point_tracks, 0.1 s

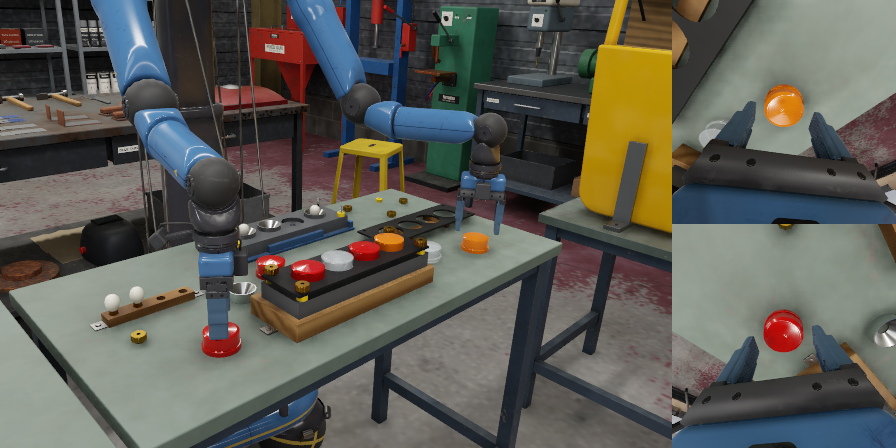R -184 148 926, -3 93 35, -14 -36 92, 76. L 327 5 1344, -3 94 35, 98 10 -18, 76. Base. Camera 525, 3 -94 -35
0: (216.0, 246.8, 0.883)
1: (217.7, 332.1, 0.882)
2: (220.3, 301.7, 0.970)
10: (482.7, 175.1, 1.303)
11: (497.6, 227.4, 1.336)
12: (455.3, 223.1, 1.353)
base: (0.000, 0.000, 0.000)

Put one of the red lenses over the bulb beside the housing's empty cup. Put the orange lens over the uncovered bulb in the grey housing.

0: (216.0, 246.5, 0.884)
1: (217.6, 331.8, 0.882)
2: (220.2, 301.5, 0.971)
10: (482.5, 175.0, 1.303)
11: (497.4, 227.3, 1.336)
12: (455.2, 223.0, 1.353)
